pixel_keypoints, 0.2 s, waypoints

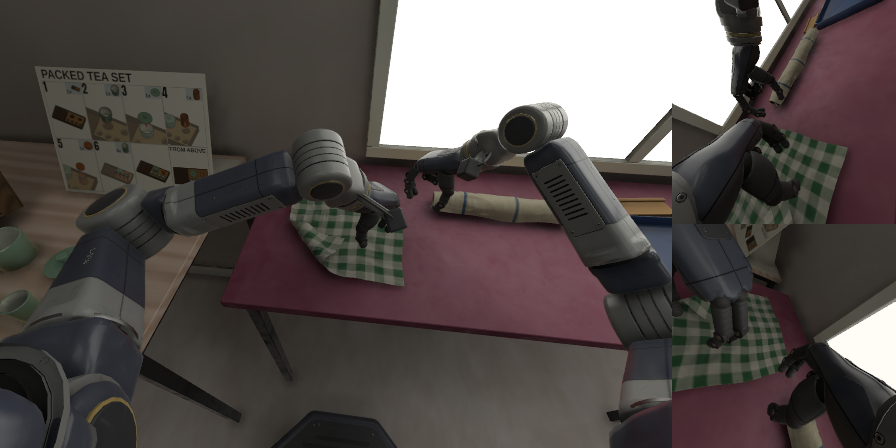R 194 -55 601, 0 67 74, -68 -54 49, 48, tips 15 16 124, 24 78 125, 6 78 125, -10 40 66, -21 39 60. L 75 18 536, 0 67 75, -73 51 -46, 48, tips 15 -16 124, 23 -79 125, 6 -79 126, -10 -40 66, -22 -39 60. Base. Camera 1284, 0 -67 -75

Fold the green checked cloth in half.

R603390499601473499575450499t500501500i500499501m500500500r500501498l500500500 L545442499525528496550498502t500500500i500499500m500500500r500500500l500500500 B518594503
